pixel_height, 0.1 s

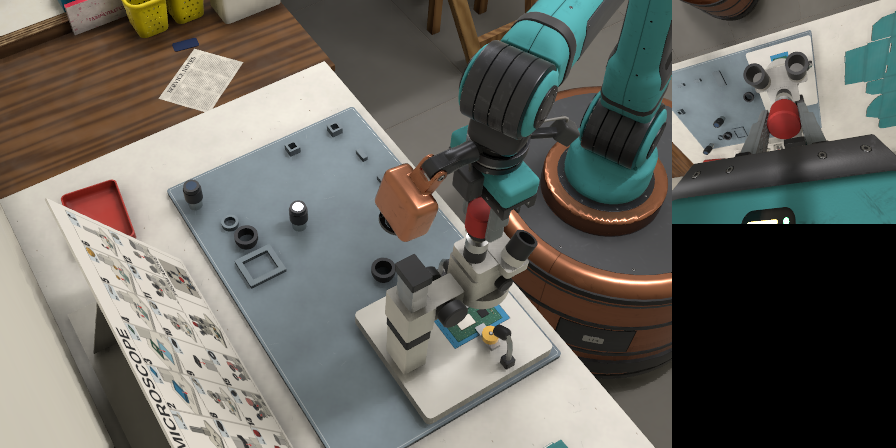R 166 891 664, 0 100 0, 50 0 -87, 38. Camera 1183, -1 80 59, 100 2 0

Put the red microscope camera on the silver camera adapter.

R482218291500500500490
